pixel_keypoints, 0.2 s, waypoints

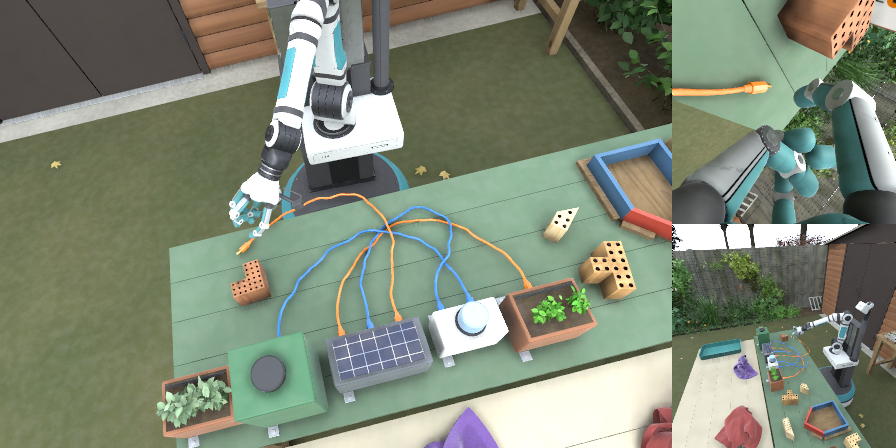R -228 8 1097, -41 85 33, -85 -21 -49, 41, tips 0 30 96, 27 -9 147, 16 22 108, -17 22 147, 16 4 113. Base. Camera 1028, -10 -47 -88

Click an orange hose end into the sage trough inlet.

R427450522419512521400503525t500498505i499500500m500501500r500500500l503502494 B500500500
